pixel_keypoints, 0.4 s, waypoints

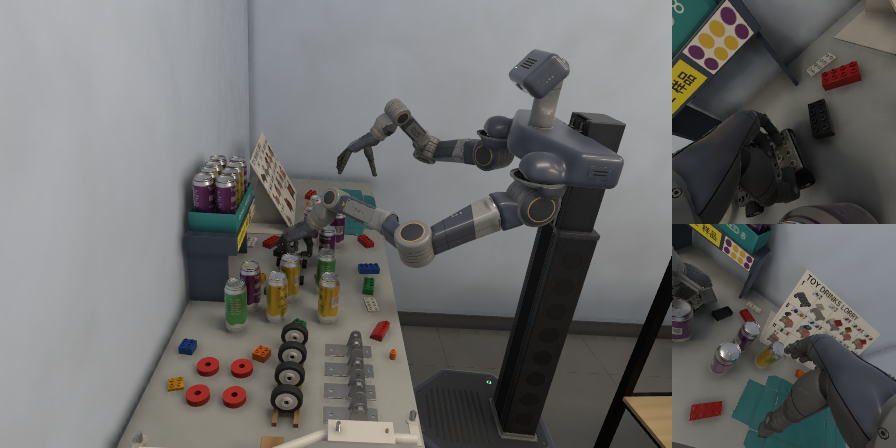R 72 -178 1601, -6 91 42, -99 -9 5, 96, tips 15 -12 123, 21 106 124, 4 106 125, -13 107 122, -28 104 102. L -129 101 1459, -9 90 42, 99 10 -1, 20, tips 17 -23 107, 17 -70 108, 6 -45 65, -10 -42 58, -21 -41 53. Base. Camera 1568, 6 -91 -42

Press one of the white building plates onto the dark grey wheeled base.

R523369500537423500503419500 L460496501462549501455548501t500497499i501504498m500500501r500500500l500500500
